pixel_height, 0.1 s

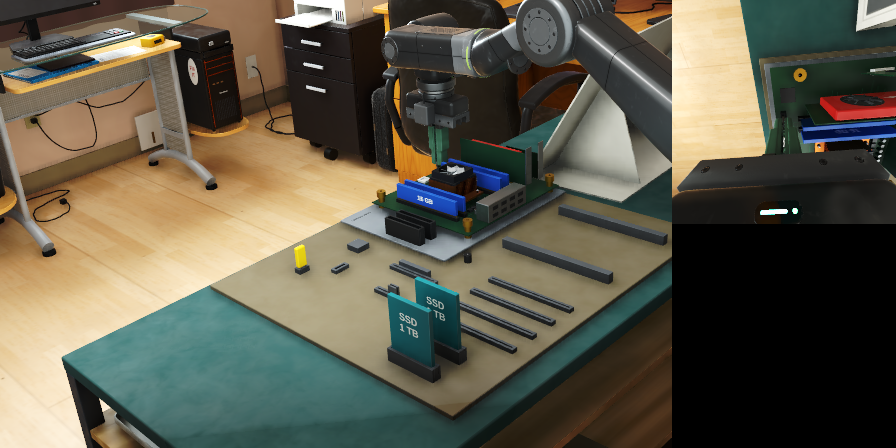R 132 611 1529, 0 100 0, 68 0 -74, 2. Base. Camera 670, -4 43 90, 100 10 0

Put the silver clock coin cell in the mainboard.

R439160052500500500498 B500500500
